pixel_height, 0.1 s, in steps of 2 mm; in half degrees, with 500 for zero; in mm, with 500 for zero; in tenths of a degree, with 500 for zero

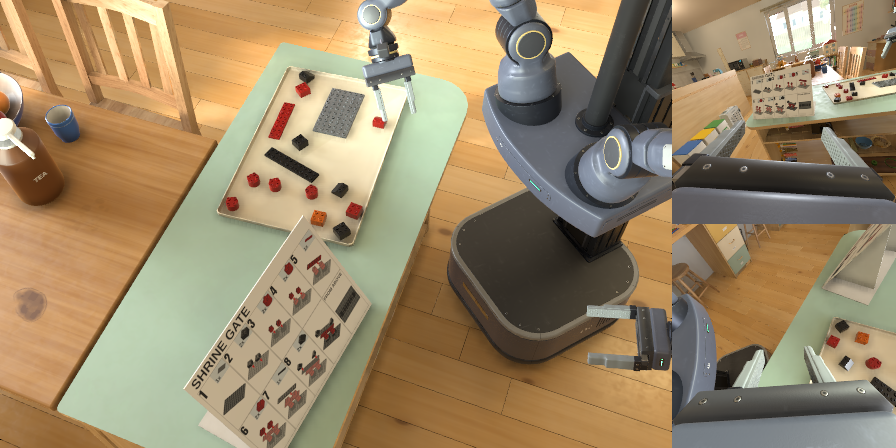R 56 1266 1141, 21 72 -67, -98 10 -19, 56. L 379 1234 560, -97 16 18, 23 33 92, 110. Base. Camera 2220, -6 83 55, 100 7 0

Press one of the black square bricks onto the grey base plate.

R375116459517523504490 L593333493500500500500 B500500500
